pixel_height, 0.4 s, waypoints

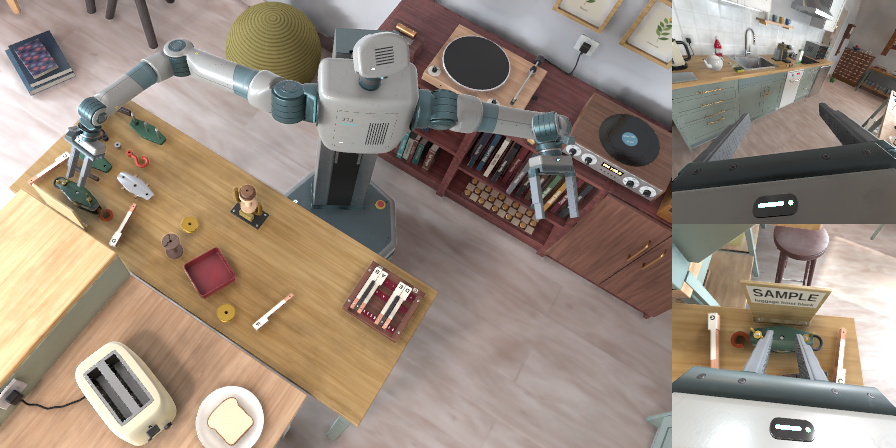R -707 1817 962, -36 80 -49, -80 1 60, 40. L 758 1494 737, 12 32 -94, -91 -35 -23, 128. Base. Camera 1945, 8 91 41, 100 -8 0

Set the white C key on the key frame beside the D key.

R040158107492513508500 L556213451 B500500500
